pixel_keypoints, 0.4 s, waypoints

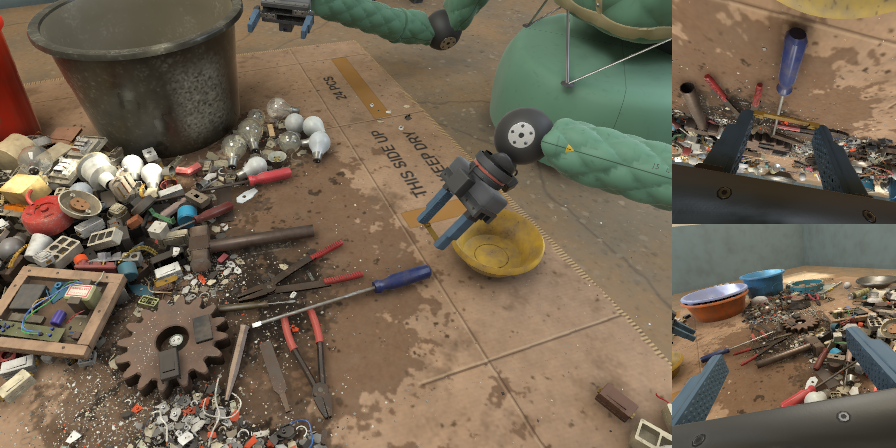R -132 -439 1056, -14 74 -66, -99 -14 5, 110. L 169 10 810, -59 70 40, 32 65 -69, 55. Camera 700, -2 -72 -69

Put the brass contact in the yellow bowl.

R452174500469214500413203500 L712403533679501550658465541
